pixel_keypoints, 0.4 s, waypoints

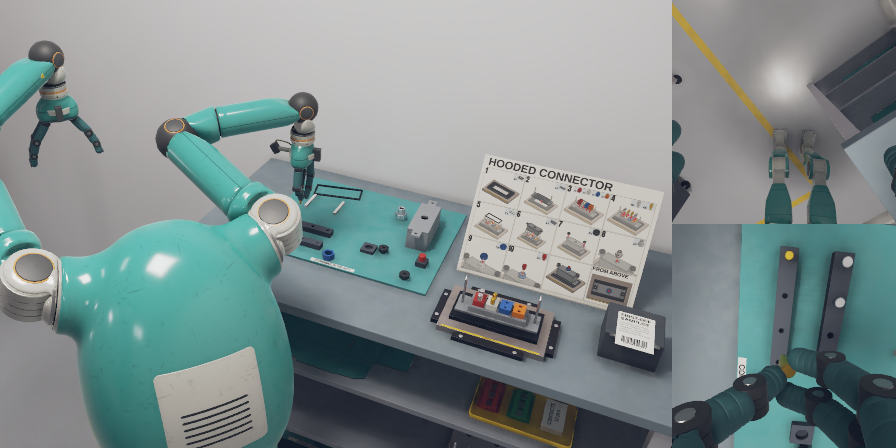R -86 -77 1705, -4 83 55, 25 -53 81, 0, tips 0 -7 145, 12 11 148, -12 2 144. L -640 -168 1598, -4 84 55, 89 -22 40, 126, tips 0 75 145, 12 -74 147, -12 -74 147. Base. Camera 1031, 4 -84 -55

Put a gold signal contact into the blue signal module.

R502386474499453476501447476t500511494i500484493m500497499 L222323500
